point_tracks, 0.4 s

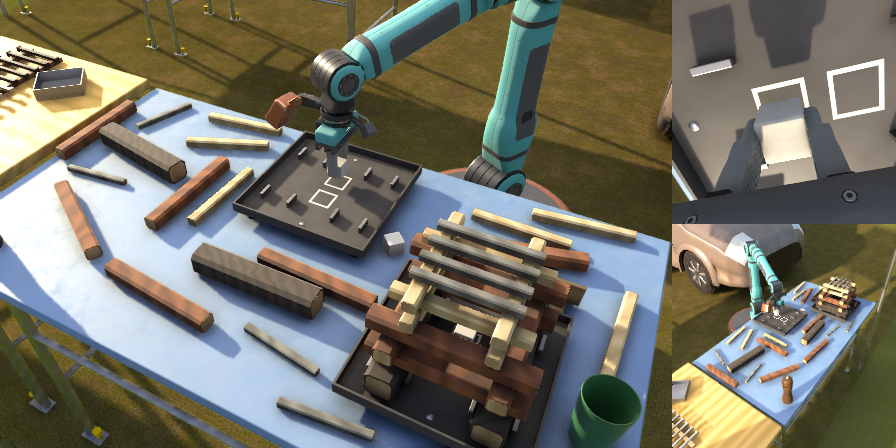R 4 -128 1287, 1 73 68, -47 60 -64, 34. Base. Camera 849, -1 -73 -68
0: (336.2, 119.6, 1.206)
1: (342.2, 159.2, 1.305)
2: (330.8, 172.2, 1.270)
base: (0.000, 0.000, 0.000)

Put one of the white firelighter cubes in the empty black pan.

0: (336.3, 129.3, 1.221)
1: (341.7, 168.3, 1.319)
2: (331.5, 180.0, 1.288)
